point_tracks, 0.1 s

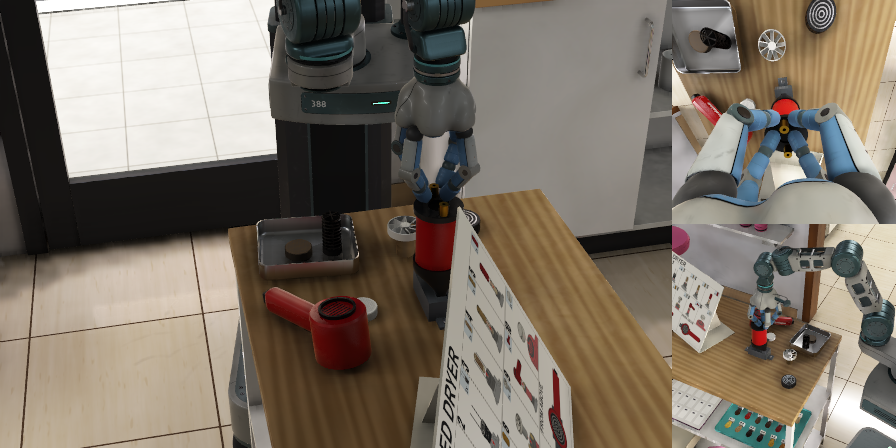R 133 -54 1422, 3 85 53, 76 33 -56, 23, tips 0 -21 157, 21 0 157, 0 21 157, -21 0 157. Base. Camera 901, -3 -84 -53
0: (434.9, 103.1, 1.359)
1: (420.2, 178.4, 1.434)
2: (445.6, 188.0, 1.410)
3: (0.000, -0.021, 0.157)
4: (0.021, 0.000, 0.157)
5: (0.000, 0.021, 0.157)
6: (-0.021, 0.000, 0.157)
base: (0.000, 0.000, 0.000)

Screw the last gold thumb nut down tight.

0: (435.6, 103.6, 1.358)
1: (417.4, 182.0, 1.427)
2: (448.6, 184.9, 1.418)
